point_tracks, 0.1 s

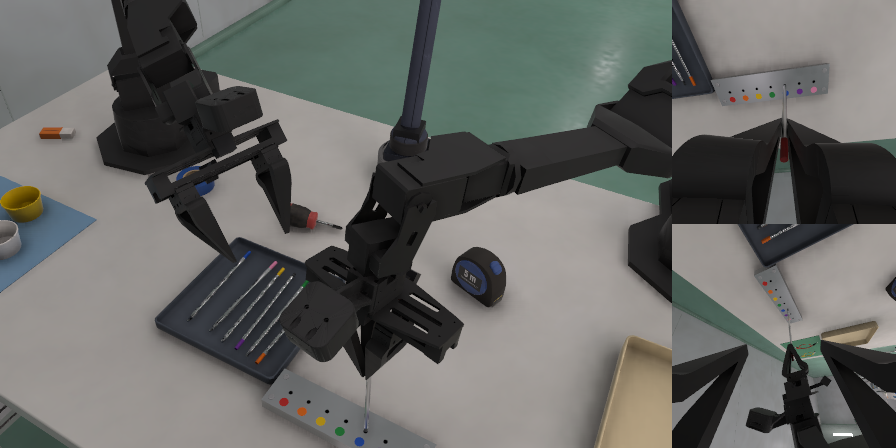R -83 14 639, 45 89 9, 77 -44 47, 66. L 30 143 594, -11 83 55, 76 43 -49, 3. Camera 637, 0 -75 -66
0: (203.3, 133.8, 0.629)
1: (221.8, 254.8, 0.619)
2: (289.4, 218.4, 0.659)
10: (385.1, 272.9, 0.528)
11: (375.1, 375.1, 0.588)
12: (356.4, 361.9, 0.599)

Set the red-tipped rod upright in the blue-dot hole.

0: (203.4, 133.8, 0.628)
1: (221.9, 254.7, 0.619)
2: (289.3, 218.5, 0.659)
10: (383.7, 276.0, 0.529)
11: (373.1, 376.5, 0.590)
12: (357.2, 365.3, 0.600)
